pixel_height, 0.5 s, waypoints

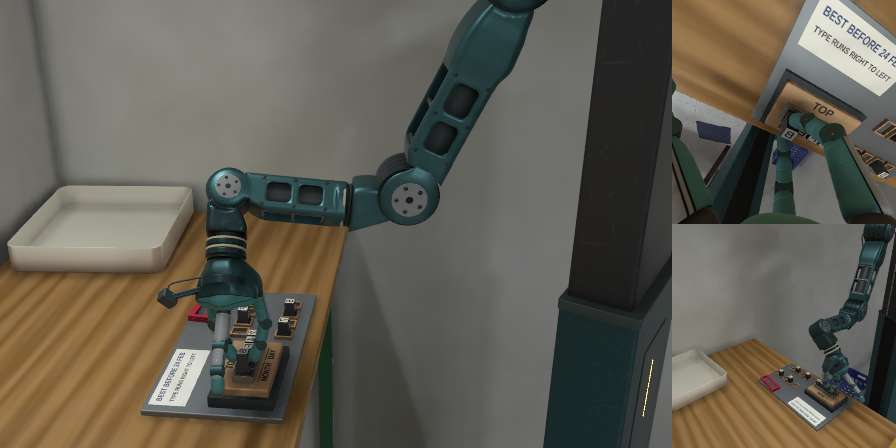R -150 688 1066, 10 99 -4, 14 3 99, 83, tips 0 -115 131, 14 8 156, -15 9 157. Base. Camera 780, 0 41 91, 100 1 0

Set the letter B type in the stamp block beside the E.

R240358082500500501485t500499499i491495496m509495496 B500500500
